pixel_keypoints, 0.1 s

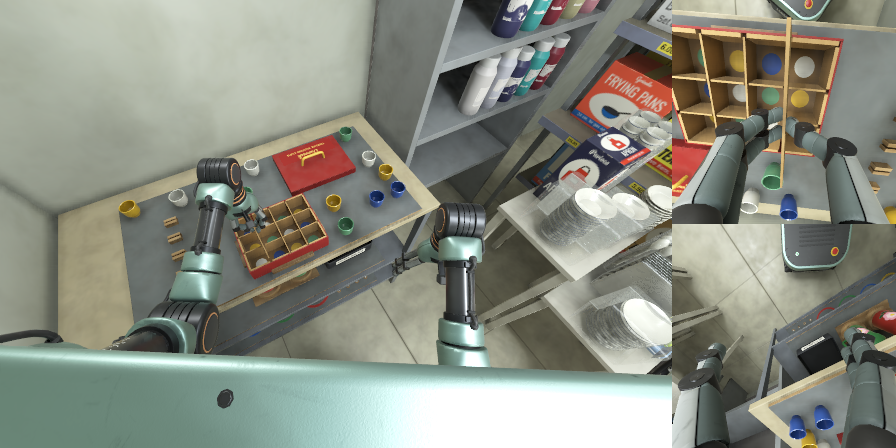R 230 117 711, 0 52 85, -100 -3 2, 126, tips 0 -75 146, 12 74 147, -12 74 147. L -238 9 794, 5 50 86, -87 45 -21, 0, tips 0 8 144, 12 -6 146, -12 -6 146. Base. Camera 1676, 0 -52 -85

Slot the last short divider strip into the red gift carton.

R602535500615567500559564500t500500500i500500500m500500500 L406469511416505510423502510t500480488i500516491m500517491 B500500500
